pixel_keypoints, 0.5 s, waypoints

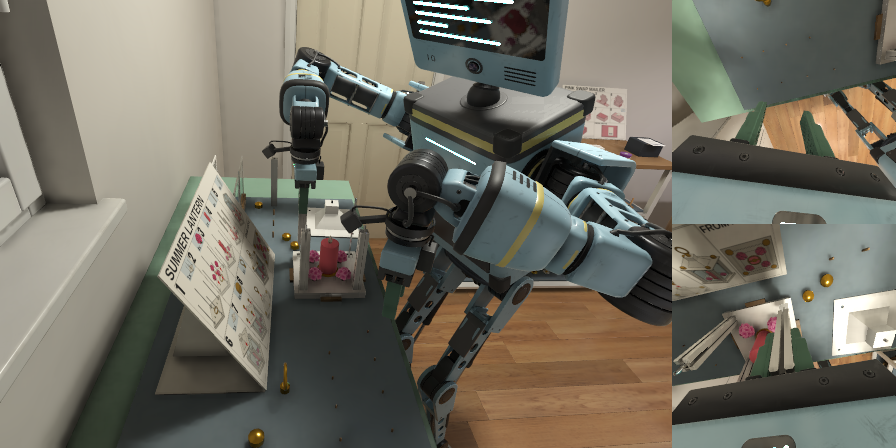R -82 -45 988, -8 86 51, -12 -51 85, 20. L 92 120 640, -8 86 51, 35 -45 82, 47. Base. Camera 1514, 8 -86 -51

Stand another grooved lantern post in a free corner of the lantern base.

R467430524465498527465490517 L570516500 B500500500
